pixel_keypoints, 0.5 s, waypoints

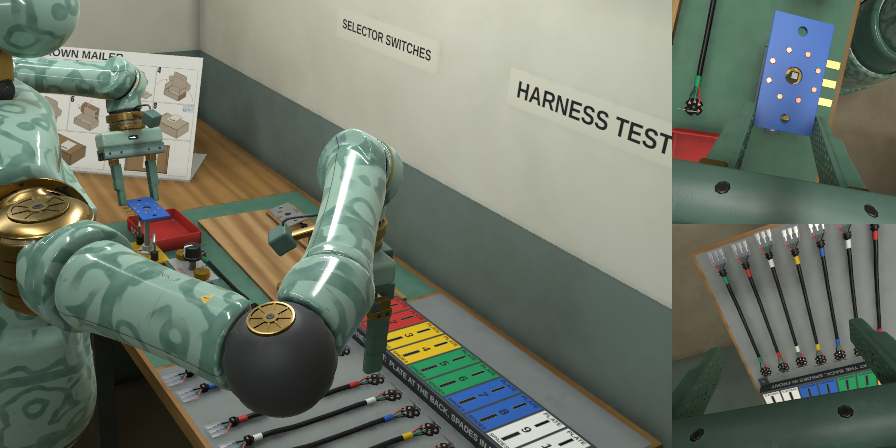R 12 132 997, -7 91 42, -48 -39 78, 110. L -359 -49 1535, 14 99 8, -84 16 -51, 49. Base. Camera 764, 6 -91 -41

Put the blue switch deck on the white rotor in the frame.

R517529500 L293376503288477506318470501 B500500500
